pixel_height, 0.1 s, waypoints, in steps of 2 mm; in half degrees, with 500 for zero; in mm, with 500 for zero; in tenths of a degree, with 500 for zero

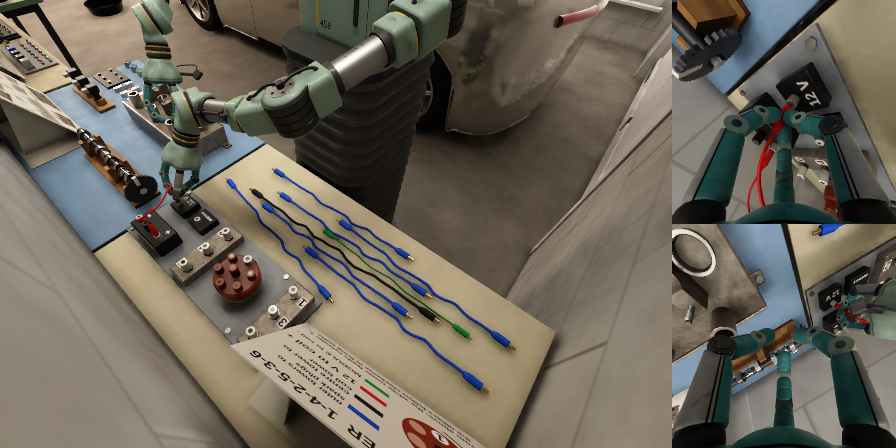R -463 544 779, -4 89 -45, -8 -45 -89, 25, tips 0 -21 146, 18 10 147, -18 11 147. L -414 632 572, -37 87 -33, 64 50 58, 6, tips 0 8 145, 11 -6 147, -11 -6 146. Base. Camera 1535, 1 80 60, 100 -2 0

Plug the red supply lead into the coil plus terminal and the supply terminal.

R169117495500501500499t500501500i500500500m501500499 L177194448500500500505t500493497i469510478m529505483 B500500500
